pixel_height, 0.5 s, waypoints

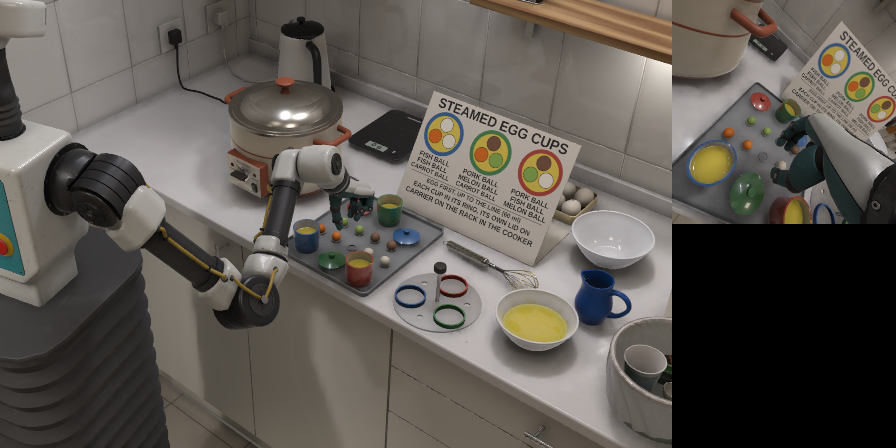R 29 1140 1579, 0 100 -1, 64 1 77, 32, tips 14 23 124, 24 70 125, 7 71 125, -10 40 65, -22 39 60. Base. Camera 1236, 0 59 81, 100 0 0

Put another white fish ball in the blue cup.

R368230073501500500501t500500500i500500500m500500500r500500500l500500500 B500500500
